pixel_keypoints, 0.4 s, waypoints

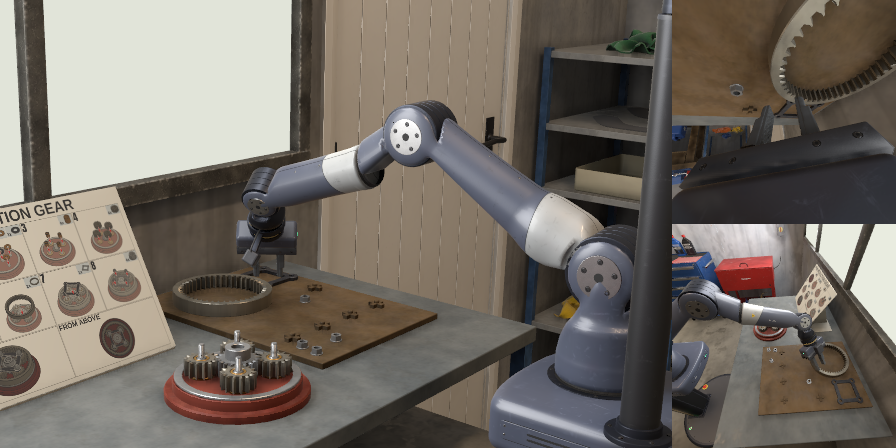R -131 87 2043, -3 64 77, -100 -1 -2, 33. Base. Camera 673, 2 -97 -25

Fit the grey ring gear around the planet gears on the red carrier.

R429545506445603505417601505 B500500500
